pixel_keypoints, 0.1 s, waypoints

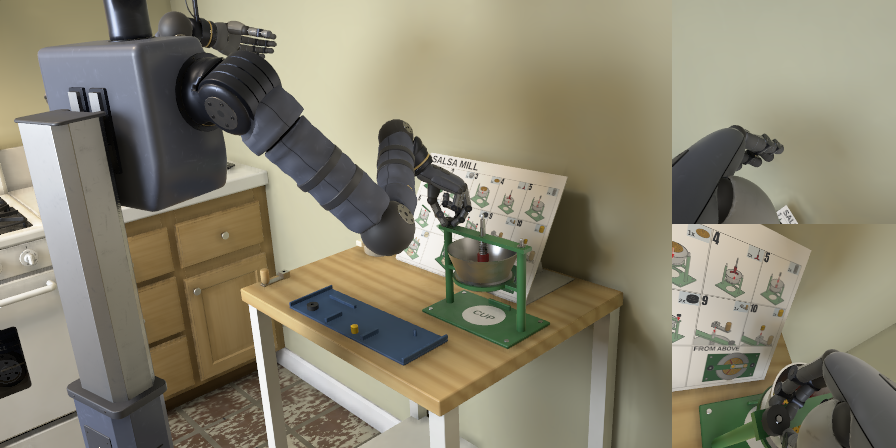R 246 -9 1445, 9 94 33, 99 -6 -9, 8, tips 2 37 120, 25 61 125, 6 58 124, -10 42 56, -22 42 51. L -157 -439 1554, 99 10 3, 1 17 -98, 96, tips 15 12 123, 21 -106 124, 4 -106 125, -13 -107 122, -28 -104 102. Base. Camera 693, -8 -94 -33

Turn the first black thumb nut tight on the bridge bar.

R608412502604492502614491502t516516495i497490496m500490496r500500500l500500500 L381211500429216500434223500t500500500 B500500499
